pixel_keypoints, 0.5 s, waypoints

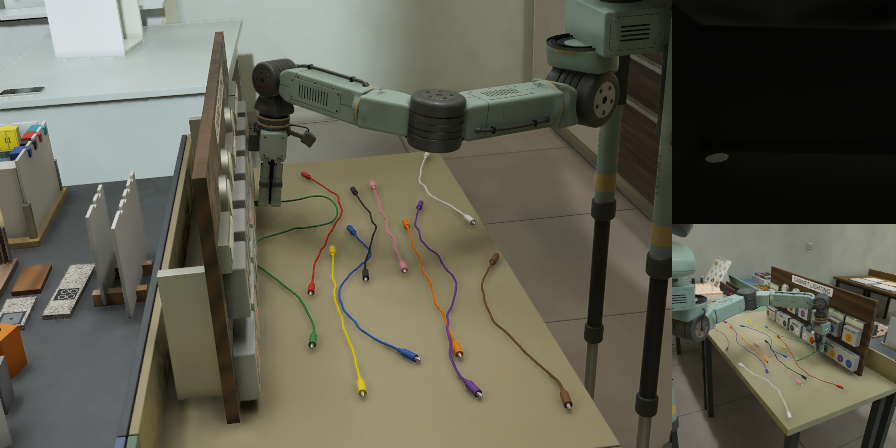R -135 -56 1768, -8 91 40, -11 -40 91, 11. Base. Camera 723, -7 -91 -41

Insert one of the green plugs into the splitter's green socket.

R437374500434464497434452503 B500500500
